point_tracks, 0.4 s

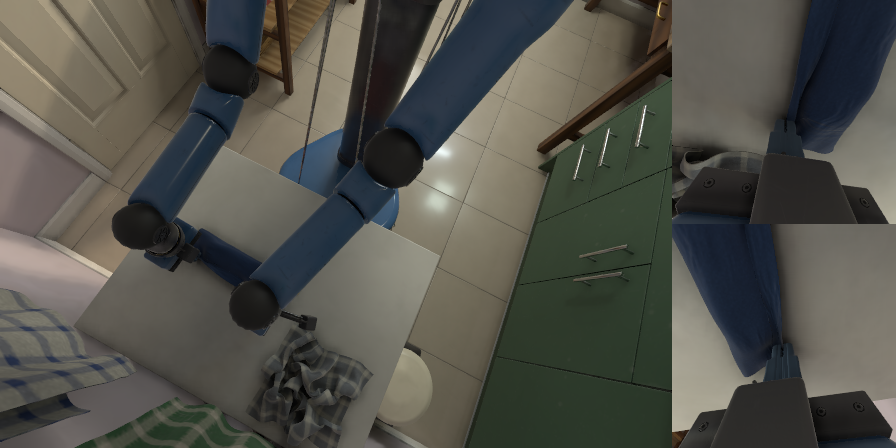R -332 69 706, -8 29 95, -50 82 -29, 2. L -143 189 684, -8 29 95, 49 -82 29, 2. Base. Camera 1521, 8 -30 -95
0: (167.8, 240.6, 0.592)
1: (193.8, 248.9, 0.709)
2: (187.7, 257.0, 0.703)
10: (263.4, 305.8, 0.570)
11: (273.8, 303.1, 0.687)
12: (268.5, 311.8, 0.681)
base: (0.000, 0.000, 0.000)

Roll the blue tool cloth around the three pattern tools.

0: (168.0, 241.2, 0.593)
1: (193.4, 249.9, 0.710)
2: (187.9, 257.3, 0.704)
10: (263.7, 306.0, 0.572)
11: (273.7, 303.9, 0.690)
12: (268.8, 311.9, 0.684)
